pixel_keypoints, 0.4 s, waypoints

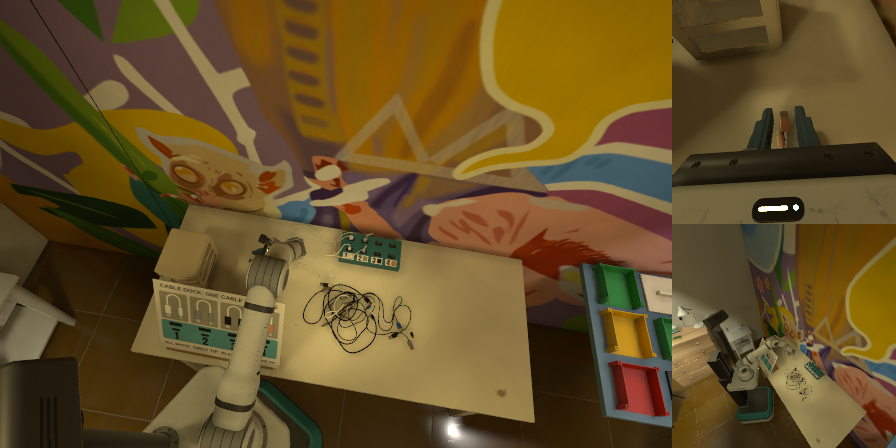R -314 127 1527, -76 18 62, 20 -85 50, 26. Base. Camera 2194, 6 -48 -87

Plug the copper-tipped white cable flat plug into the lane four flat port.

R443545506418558499421542499 B500500500
